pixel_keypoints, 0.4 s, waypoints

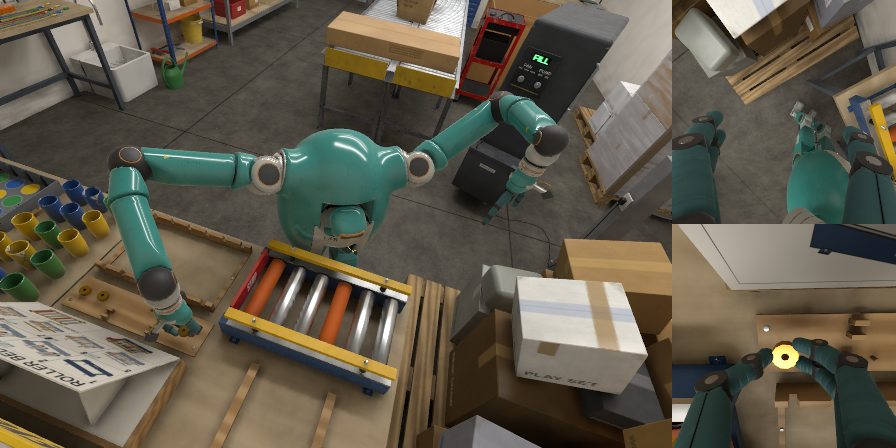R -406 284 847, -12 67 74, -96 -28 10, 21, tips 0 -20 145, 12 17 146, -12 19 146. L 478 -40 923, -13 67 73, -77 40 -50, 126, tips 0 75 145, 12 -74 147, -12 -74 147. Base. Camera 930, 12 -67 -73

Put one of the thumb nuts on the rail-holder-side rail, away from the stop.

R339601410357640421347636418t500506498i500495499m500494498 L685430500 B500500500
